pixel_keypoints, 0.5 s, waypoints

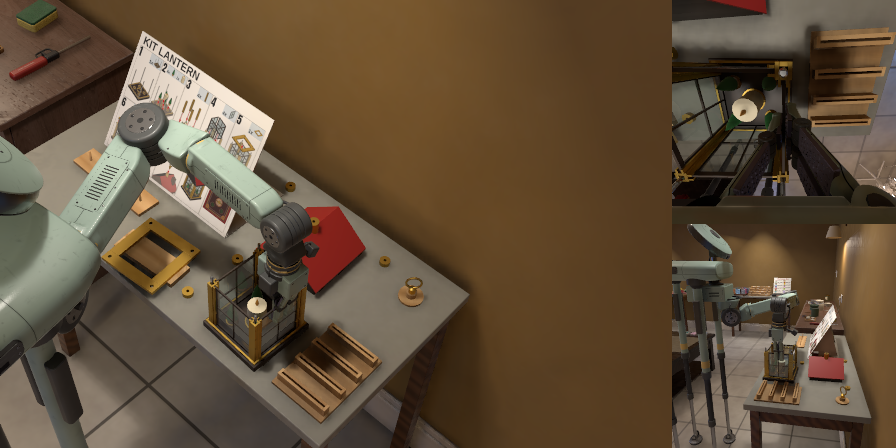R -109 166 1672, -9 65 75, 72 57 -40, 2. Base. Camera 1504, 8 -65 -75

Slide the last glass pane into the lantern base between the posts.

R446570500438618502449633499
